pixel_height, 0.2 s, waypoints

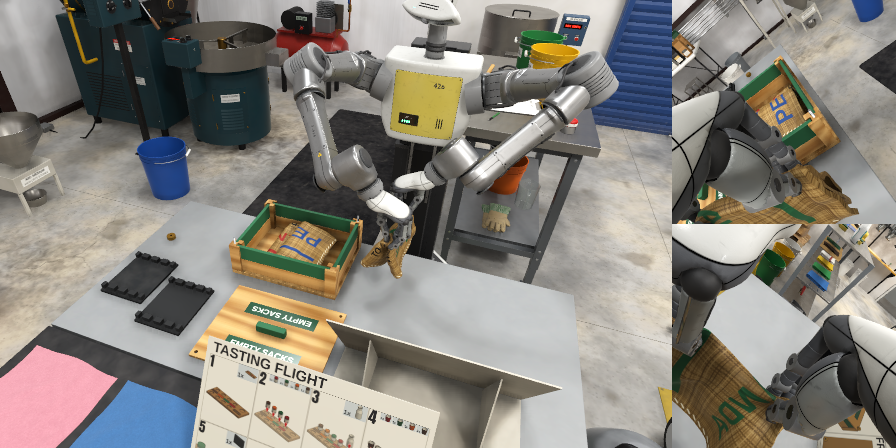R 163 710 889, 1 100 0, 95 -1 -32, 2, tips 16 36 135, 26 53 136, 8 55 136, -12 52 132. L 206 708 1011, -2 100 0, 95 2 -32, 3, tips 17 -39 135, 26 -56 136, 10 -59 136, -12 -52 132. Base. Camera 918, 1 60 80, 100 -2 0

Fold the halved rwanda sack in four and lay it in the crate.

R398236208500500500499t507549473i491473485m497483491r500500500 L408209210500500500497t507451472i493527485m496517491r500502499 B509491499
